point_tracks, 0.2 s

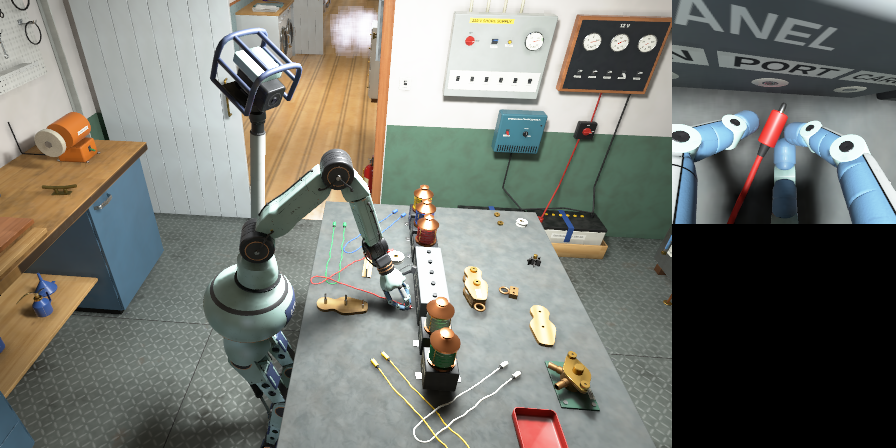R 252 300 1650, 45 87 20, -51 44 -74, 16, tips 0 -31 147, 8 4 147, -6 5 147. Base. Camera 1196, 1 -82 -57
0: (389.9, 277.2, 1.626)
1: (405.7, 302.1, 1.663)
2: (401.9, 307.7, 1.637)
3: (0.000, -0.031, 0.147)
4: (0.008, 0.004, 0.147)
5: (-0.006, 0.005, 0.147)
base: (0.000, 0.000, 0.000)

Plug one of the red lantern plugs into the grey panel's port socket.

0: (389.9, 278.3, 1.629)
1: (404.7, 304.4, 1.660)
2: (402.6, 307.5, 1.645)
3: (0.000, -0.025, 0.147)
4: (0.003, 0.002, 0.147)
5: (-0.004, 0.003, 0.147)
